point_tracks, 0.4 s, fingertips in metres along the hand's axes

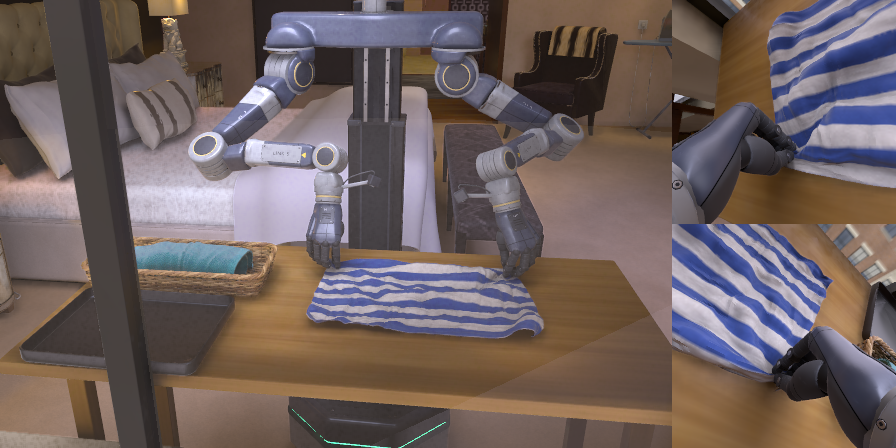R -4 87 1410, 4 82 57, -14 57 -81, 0, tips 15 41 123, 23 51 126, 2 48 126, -12 47 122, -28 49 109. L 381 103 1358, 4 82 57, -35 -53 78, 0, tips 14 -41 124, 23 -49 125, 4 -50 126, -13 -47 121, -28 -49 109. Base. Camera 617, -1 -93 -36
0: (330.7, 218.0, 1.342)
1: (333.8, 258.4, 1.418)
2: (332.6, 263.8, 1.402)
3 thumb: (0.015, 0.041, 0.123)
4 index: (0.023, 0.051, 0.126)
5 middle: (0.002, 0.048, 0.126)
6 ring: (-0.012, 0.047, 0.122)
7 little: (-0.028, 0.049, 0.109)
10: (514.6, 225.3, 1.289)
11: (505.1, 267.1, 1.366)
12: (510.2, 272.4, 1.350)
13 thumb: (0.014, -0.041, 0.124)
14 index: (0.023, -0.049, 0.125)
15 middle: (0.004, -0.050, 0.126)
16 ring: (-0.013, -0.047, 0.121)
17 little: (-0.028, -0.049, 0.109)
base: (0.000, 0.000, 0.000)

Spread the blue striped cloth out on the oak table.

0: (330.7, 218.0, 1.342)
1: (334.8, 253.8, 1.432)
2: (331.5, 268.6, 1.388)
3 thumb: (0.015, 0.019, 0.124)
4 index: (0.021, 0.074, 0.126)
5 middle: (0.003, 0.072, 0.126)
6 ring: (-0.013, 0.073, 0.122)
7 little: (-0.028, 0.075, 0.110)
10: (514.6, 225.4, 1.289)
11: (500.7, 262.7, 1.379)
12: (514.8, 277.1, 1.337)
13 thumb: (0.015, -0.018, 0.124)
14 index: (0.021, -0.073, 0.125)
15 middle: (0.004, -0.074, 0.125)
16 ring: (-0.013, -0.072, 0.122)
17 little: (-0.028, -0.076, 0.109)
